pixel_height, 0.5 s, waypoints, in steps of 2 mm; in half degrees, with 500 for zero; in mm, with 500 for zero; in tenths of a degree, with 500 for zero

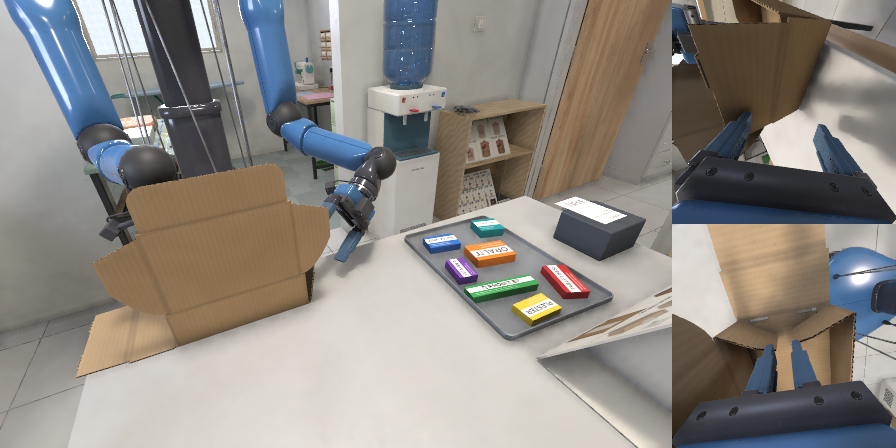R -293 382 459, 0 100 -1, -39 1 92, 23. L -34 366 547, -54 50 -68, 50 84 21, 87. Base. Camera 1234, -3 51 86, 100 5 0

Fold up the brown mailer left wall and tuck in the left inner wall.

R189285423501501500502 L295251434505494478479 B500500500
